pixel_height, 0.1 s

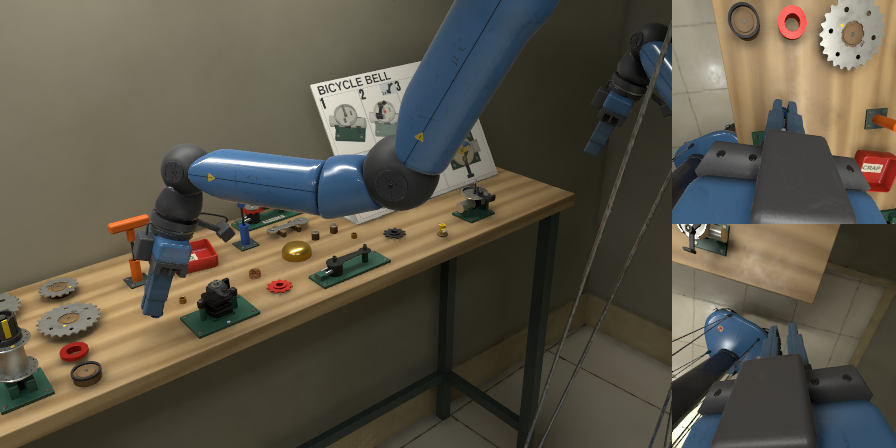R 505 470 1306, -30 94 16, 45 0 89, 14. L -303 551 890, -34 93 -14, -38 0 92, 8. Base. Camera 603, -2 43 90, 100 4 0

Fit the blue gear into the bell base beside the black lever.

R593146133 L161280087500508500492 B500500500
